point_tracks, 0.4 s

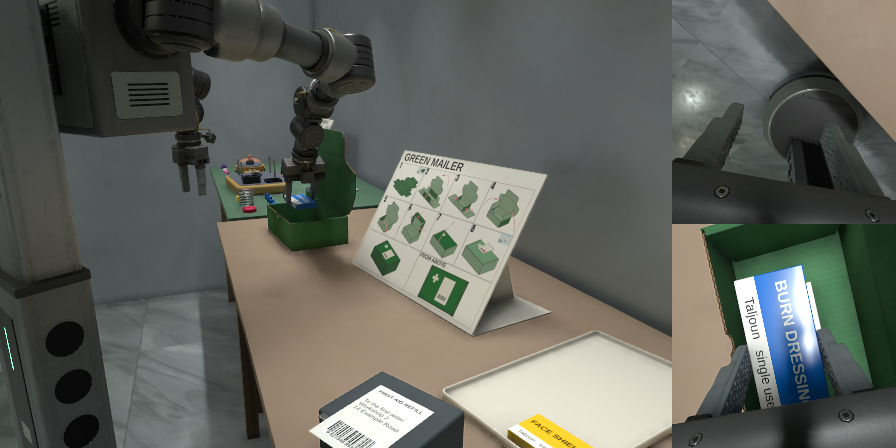R -100 -72 1427, -13 79 60, 94 -11 34, 57. L -390 -95 1407, 3 96 27, 74 16 -66, 70. Base. Camera 1200, -2 -96 -26
0: (303.0, 160.0, 1.354)
1: (285.7, 198.4, 1.414)
2: (312.3, 195.9, 1.440)
10: (188.3, 144.5, 1.375)
11: (202.1, 190.2, 1.377)
12: (184.0, 186.4, 1.436)
base: (0.000, 0.000, 0.000)

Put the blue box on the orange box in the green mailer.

0: (302.3, 159.6, 1.367)
1: (285.5, 197.5, 1.426)
2: (311.0, 195.0, 1.453)
10: (188.2, 144.5, 1.375)
11: (202.1, 190.2, 1.377)
12: (184.0, 186.5, 1.436)
